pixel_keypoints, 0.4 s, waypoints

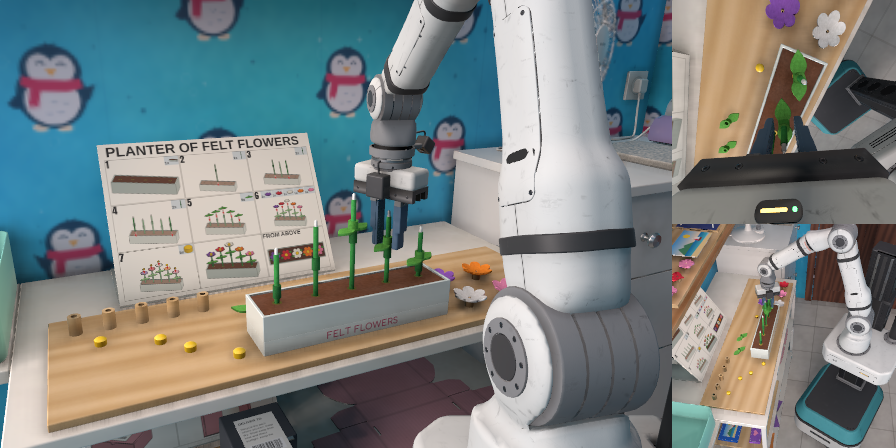R 84 24 908, -2 95 31, 78 21 -59, 28. Base. Camera 454, 1 -95 -31

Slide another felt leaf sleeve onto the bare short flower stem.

R554398495540504494562512497 B500500500
